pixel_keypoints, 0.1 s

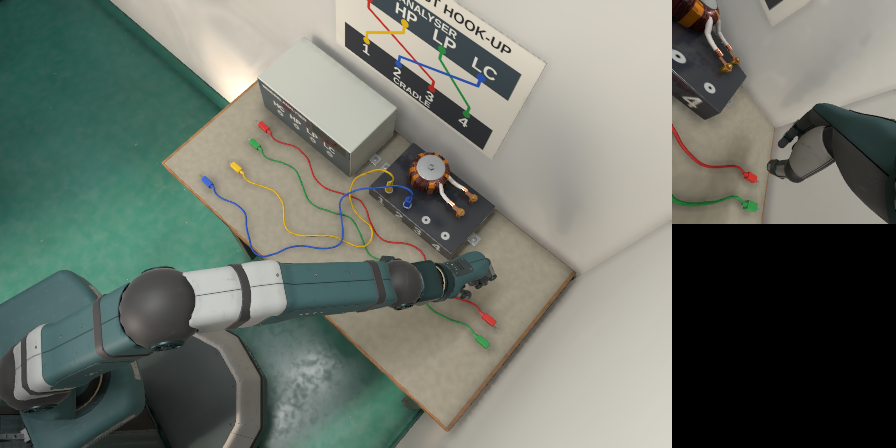R 262 118 990, 39 49 78, 80 -60 -2, 12, tips 15 27 124, 16 66 125, 6 43 75. Camera 1087, -2 -35 -94

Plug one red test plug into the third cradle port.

R627559529636615517648599521t501500500i500500500m500500500
